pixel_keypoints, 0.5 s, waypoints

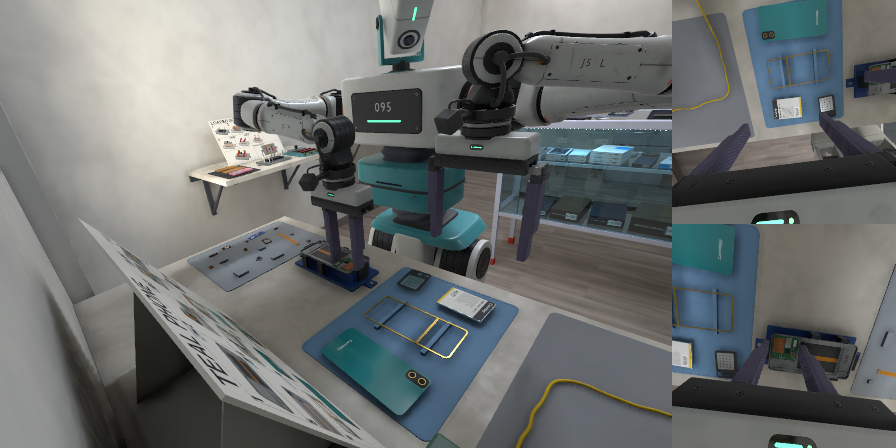R 23 74 683, 10 91 40, -70 -22 68, 55. L 225 24 515, 10 91 40, -70 -22 68, 128. Base. Camera 393, -10 -91 -40

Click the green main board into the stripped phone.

R504469497516551518504544478 L644412500 B500500500
